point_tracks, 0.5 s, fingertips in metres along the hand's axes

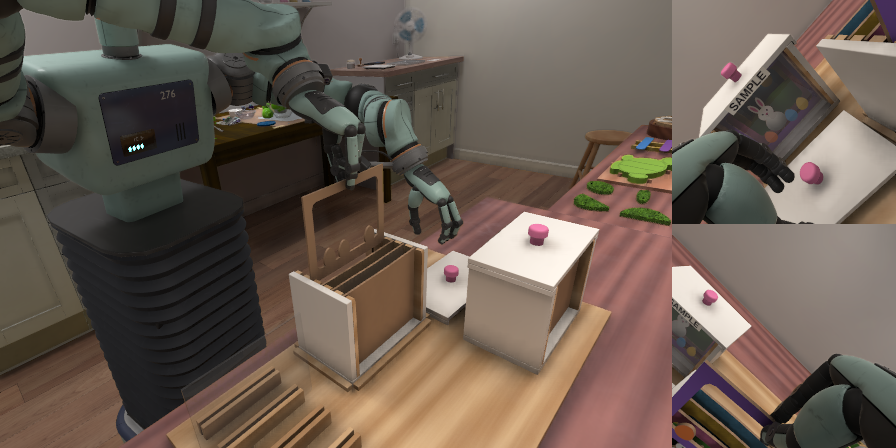R 13 -55 518, 12 91 39, 65 22 -72, 0, tips 13 32 105, 14 44 106, 5 37 59. L 163 15 708, 7 90 43, -72 -25 64, 38, tips 13 -14 104, 18 -64 105, 4 -65 105. Base. Camera 1207, -7 -90 -43
0: (333.8, 80.0, 0.472)
1: (340.2, 178.5, 0.525)
2: (350.9, 180.7, 0.511)
3 thumb: (0.013, 0.032, 0.105)
4 index: (0.014, 0.044, 0.106)
5 middle: (0.005, 0.037, 0.059)
10: (431.8, 165.0, 0.656)
11: (415.3, 227.3, 0.726)
12: (444.4, 236.3, 0.689)
13 thumb: (0.013, -0.014, 0.104)
14 index: (0.018, -0.064, 0.105)
15 middle: (0.004, -0.065, 0.105)
base: (0.000, 0.000, 0.000)

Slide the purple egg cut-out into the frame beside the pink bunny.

0: (335.9, 116.0, 0.491)
1: (342.1, 207.7, 0.544)
2: (352.4, 210.5, 0.529)
3 thumb: (0.013, 0.037, 0.104)
4 index: (0.014, 0.043, 0.105)
10: (431.6, 164.9, 0.656)
11: (415.1, 227.3, 0.726)
12: (444.3, 236.3, 0.689)
base: (0.000, 0.000, 0.001)
